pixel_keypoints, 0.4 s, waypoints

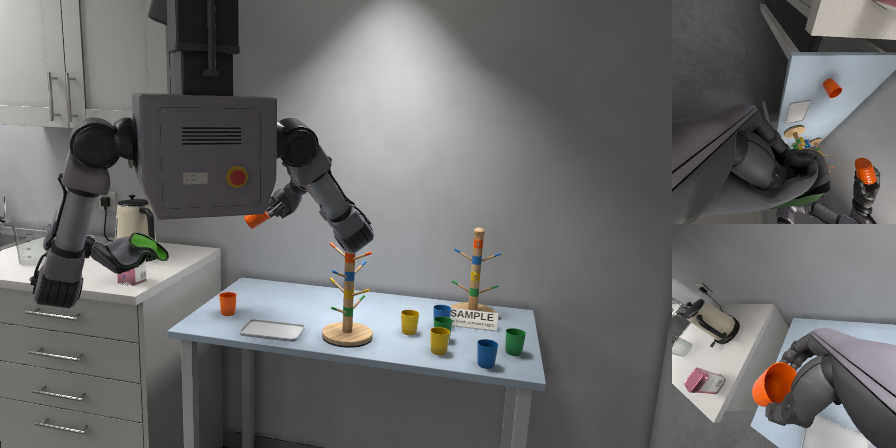R -238 -40 1971, -80 58 -14, 0 24 97, 50, tips 15 14 124, 23 79 125, 5 79 125, -12 42 56, -28 40 51. L -562 79 1742, 89 -32 33, -28 -95 -16, 2, tips 10 -31 125, 21 -48 125, 5 -48 126, -12 -43 56, -28 -40 51. Base. Camera 1568, 3 -98 -22

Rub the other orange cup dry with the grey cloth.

R456449500426477504428483496t504527495i499486498m500487497r500501499l500501499 L265560500306535500307542500t507476492i499512495m500511494r500500500l500501500 B503478488
